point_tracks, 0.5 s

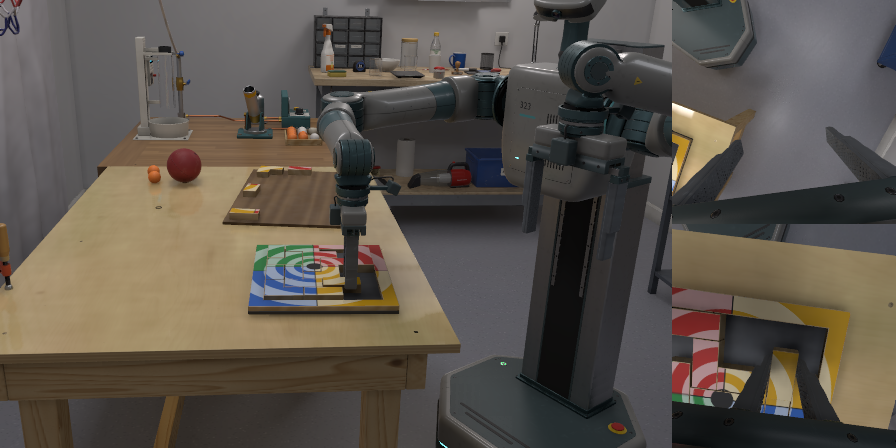R 29 113 1443, -2 94 33, 5 33 -94, 38. L 355 21 1071, -2 94 33, 58 28 -76, 128. Base. Camera 620, 2 -94 -33
0: (350.7, 223.0, 1.403)
1: (348.0, 271.7, 1.470)
2: (349.9, 282.9, 1.415)
10: (574.8, 161.0, 1.031)
11: (606.3, 251.2, 1.014)
12: (526.3, 223.0, 1.127)
base: (0.000, 0.000, 0.000)

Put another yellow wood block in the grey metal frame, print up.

0: (350.6, 225.9, 1.405)
1: (348.2, 275.6, 1.467)
2: (349.7, 284.6, 1.423)
10: (574.7, 161.0, 1.031)
11: (606.3, 251.3, 1.014)
12: (526.2, 223.1, 1.127)
